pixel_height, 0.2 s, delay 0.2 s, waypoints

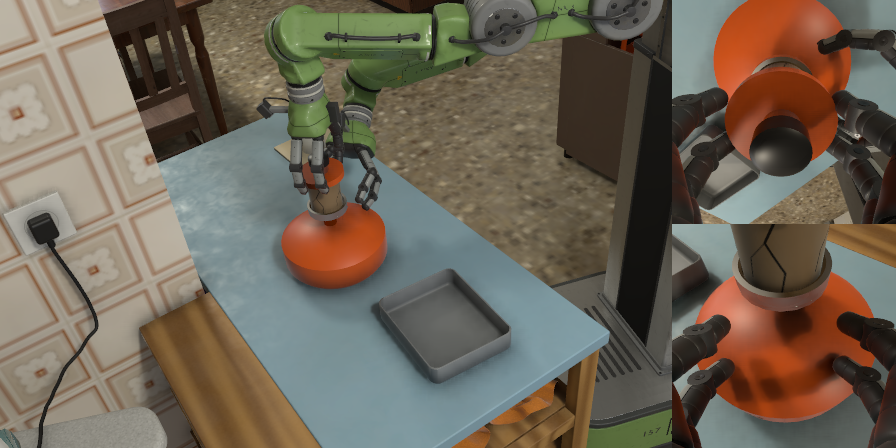R -108 800 1072, -28 54 -79, -94 0 33, 75, tips 18 -45 147, 18 45 147, -18 46 146, -18 -48 147. L -126 699 1020, 0 100 0, 29 0 96, 72, tips 19 40 147, 18 -48 147, -18 -43 147, -18 40 147. Base. Camera 900, -9 62 78, 99 14 0

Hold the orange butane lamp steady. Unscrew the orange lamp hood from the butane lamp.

R339197097500499501501t500499500i500501500m500498500r500508500 L320170201500452500481t500481496i500530495m500531493r500475494 B500500500
